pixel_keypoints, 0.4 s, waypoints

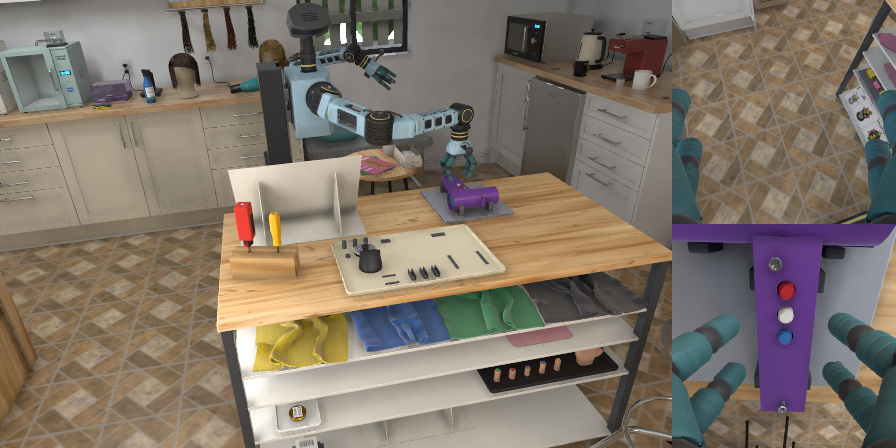R 440 -179 1764, 7 89 45, -97 16 -16, 54, tips 19 -35 131, 19 35 131, -19 35 131, -19 -35 131. L 255 -662 2273, 82 55 16, -14 46 -88, 112, tips 19 66 131, 19 -66 131, -19 -66 131, -19 66 131. Base. Camera 793, -6 -89 -46

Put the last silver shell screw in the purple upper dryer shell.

R621382504631427505609432505t500498500i500502500m500502500r500498500 L533263500t500500500r500500500 B500500500
